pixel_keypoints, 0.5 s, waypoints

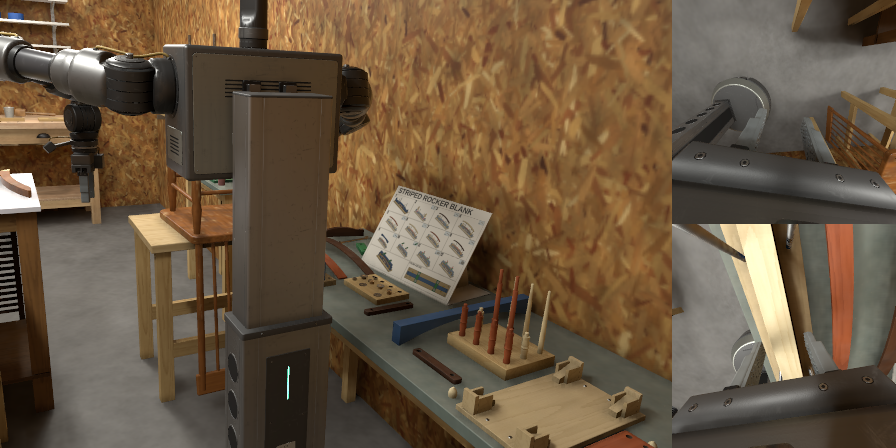R -165 35 1953, -4 96 26, 87 -9 49, 55. L -670 -76 1550, -5 96 27, -19 -27 94, 48. Base. Camera 667, 5 -96 -27

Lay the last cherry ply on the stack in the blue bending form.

R452445501 L250391500 B500500500
